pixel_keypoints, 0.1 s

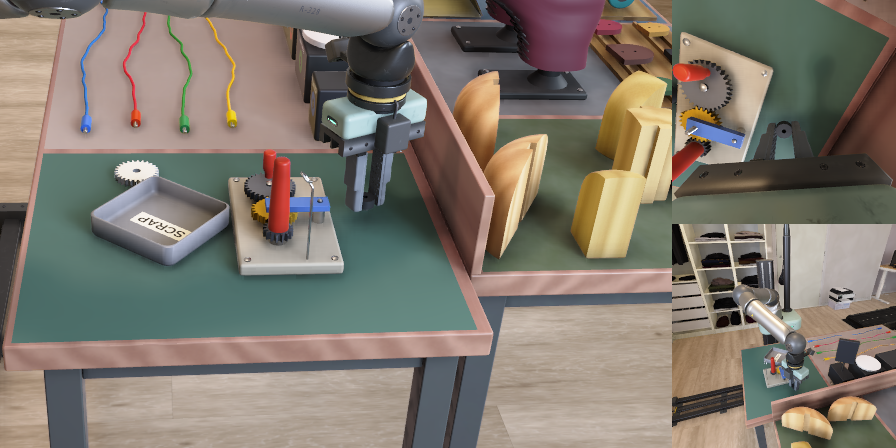R 34 -32 1215, -8 85 52, 82 -24 52, 21. Camera 642, 8 -85 -53

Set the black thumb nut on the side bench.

R538321503521466507534460498
